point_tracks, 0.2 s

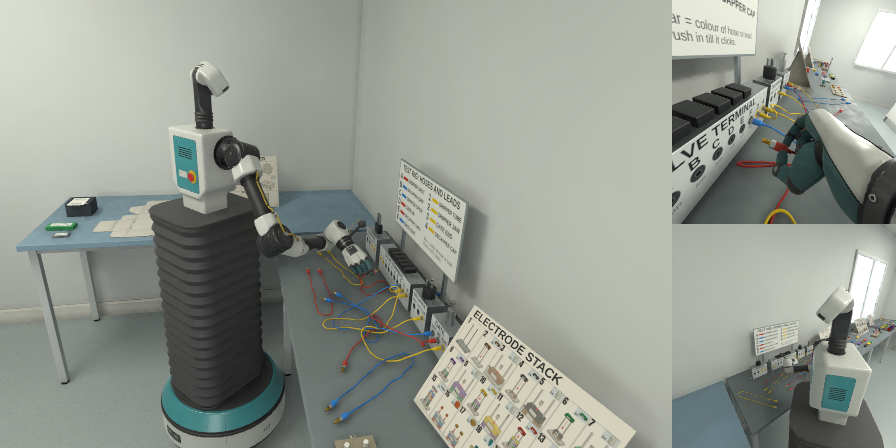R 132 195 1629, 49 85 18, 22 8 -97, 0, tips 19 35 106, 19 57 107, 7 45 62, -10 43 56, -22 42 50. Base. Camera 846, 4 -93 -37
0: (354.7, 248.0, 1.607)
1: (369.4, 274.3, 1.639)
2: (371.0, 275.4, 1.619)
3: (0.019, 0.035, 0.106)
4: (0.019, 0.057, 0.107)
5: (0.007, 0.045, 0.062)
6: (-0.010, 0.043, 0.056)
7: (-0.022, 0.042, 0.050)
base: (0.000, 0.000, 0.000)

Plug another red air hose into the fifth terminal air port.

0: (361.0, 255.0, 1.601)
1: (375.7, 282.7, 1.619)
2: (376.6, 283.6, 1.599)
3: (0.021, 0.053, 0.095)
4: (0.023, 0.040, 0.095)
6: (-0.010, 0.044, 0.055)
7: (-0.021, 0.041, 0.051)
